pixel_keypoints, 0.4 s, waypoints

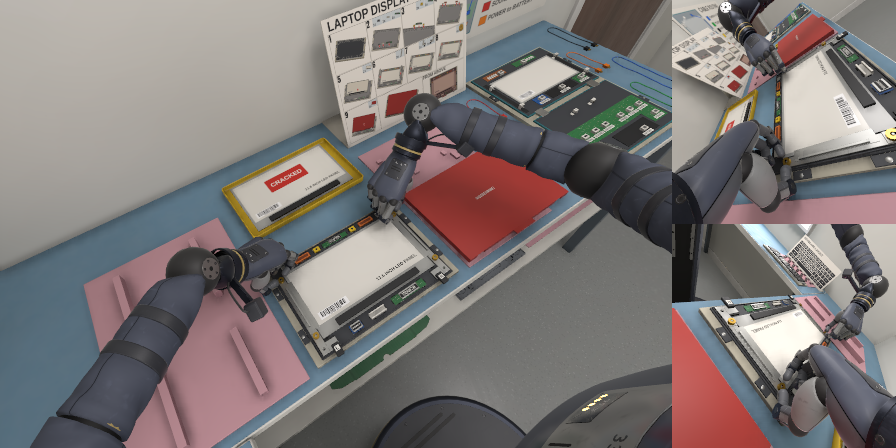R 122 -19 779, 1 62 78, -58 64 -50, 5, tips 17 33 106, 18 62 108, 7 43 74, -10 41 65, -21 39 59. L -111 111 703, 8 54 84, -63 68 -38, 5, tips 18 -32 107, 18 -62 108, 6 -42 70, -10 -41 61, -22 -40 55. Base. Camera 634, -5 -58 -82

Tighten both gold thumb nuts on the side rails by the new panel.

R560427502555479505554495496t500500500i500499500m500500500r500499501l501500501 L431542498442594495447572504t500500500i500501500m500498504r500500503l501501504 B500500500
